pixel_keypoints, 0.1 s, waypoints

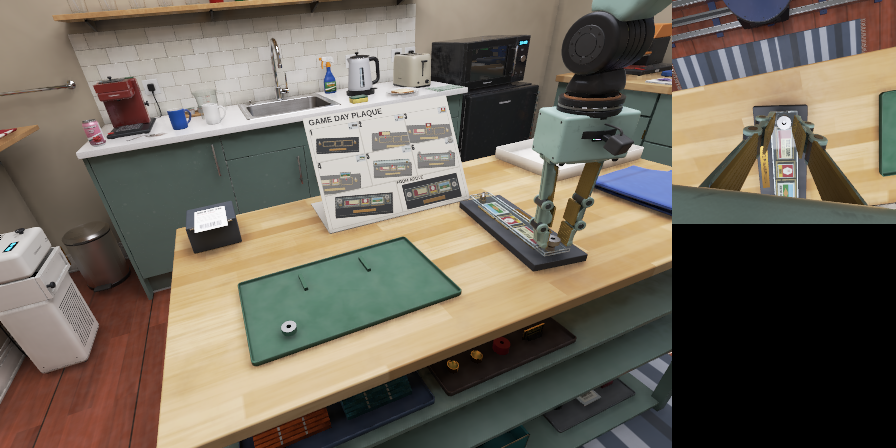R 436 18 687, 9 86 50, -100 9 2, 35. Camera 464, -9 -86 -50

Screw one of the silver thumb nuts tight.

R731429500725511500707513500
